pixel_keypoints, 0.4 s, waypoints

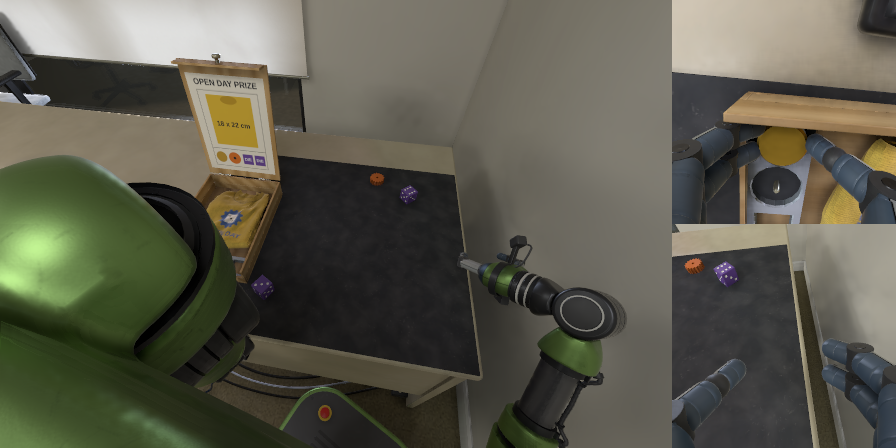R 335 81 647, 13 -19 97, 99 13 -11, 62, tips 0 -40 145, 12 39 147, -12 39 147. L -451 80 796, 0 62 78, 17 -77 61, 34, tips 0 26 145, 12 -23 146, -12 -26 147. Base. Head 35 52. Camera 717, 0 -62 -78

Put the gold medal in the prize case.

R669581500625547500665555499t500500500i500500500m500500500 L317503496343532494334552501t500501500i500499500m500499500 B500500500 E499500
